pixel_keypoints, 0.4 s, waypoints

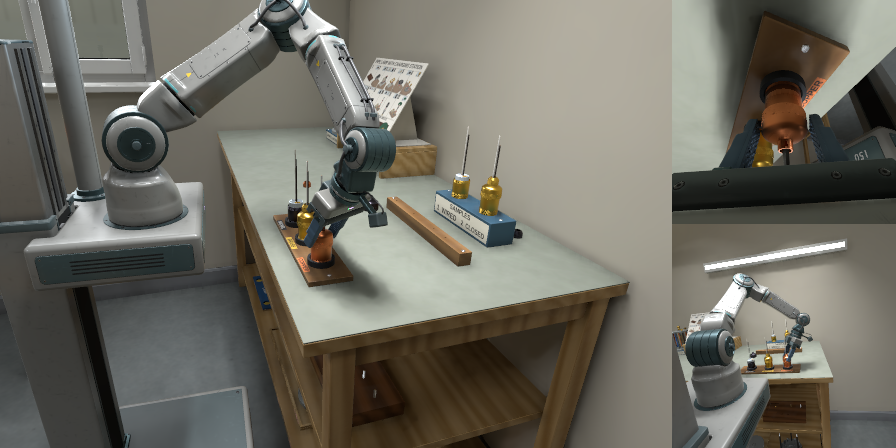R -28 23 872, -37 65 66, -71 26 -66, 53. Base. Camera 432, 2 -92 -39

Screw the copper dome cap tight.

R516439562482505510488528489 B500500500
